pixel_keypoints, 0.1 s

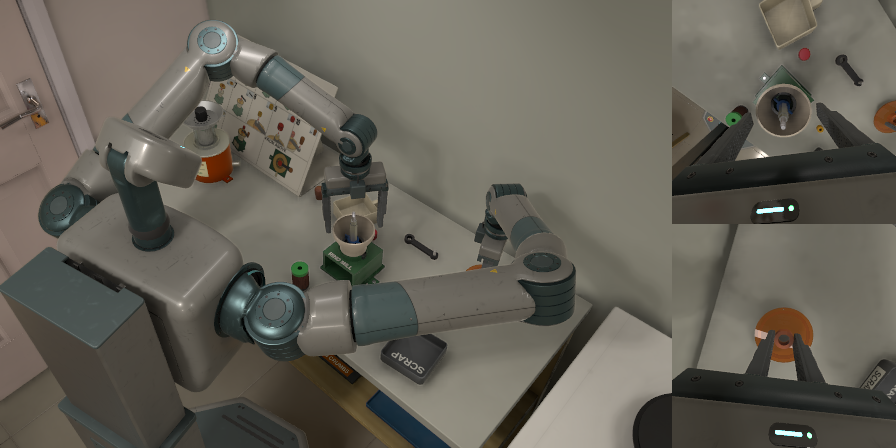R 362 128 1501, 1 69 72, -42 66 -62, 32. L 42 -1 1456, 1 69 72, 99 -11 10, 111. Base. Camera 1217, 0 -69 -72

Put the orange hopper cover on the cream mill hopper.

R642505481636547481632567483 L514414471541468473485478473 B500500500
